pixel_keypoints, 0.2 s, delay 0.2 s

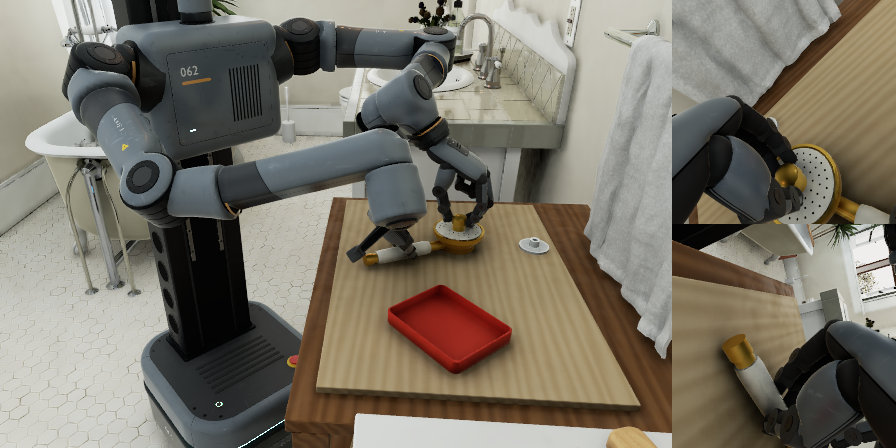R 117 35 899, 47 59 65, -38 -53 76, 14, tips 17 25 123, 24 57 125, 6 54 125, -14 43 56. L 212 -14 907, 1 89 46, -96 -12 25, 19, tips 15 -28 123, 25 -65 125, 6 -63 124, -13 -42 57. Camera 490, -1 -88 -47

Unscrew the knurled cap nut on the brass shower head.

R538465500570536506564525494t510555466i497467481m500471479r500500500 L629386497607481507636491490t501507500i501493500m500492500r500501503
